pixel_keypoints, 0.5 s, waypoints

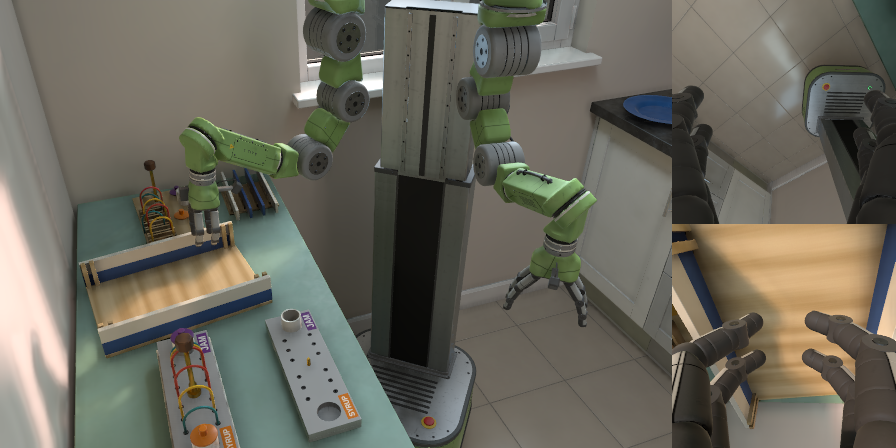R -318 27 1480, -9 85 52, 37 52 -78, 34, tips 18 -24 147, 18 25 147, -18 24 147, -18 -25 147. L 434 172 1272, 1 84 55, -93 -19 31, 126, tips 18 74 147, 18 -74 147, -18 -74 147, -18 74 147. Base. Camera 974, -1 -84 -55

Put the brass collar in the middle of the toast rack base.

R349426575349478573344493577t500500500i500500500m500500500r500500500 L717553500671610500744635500 B500500500
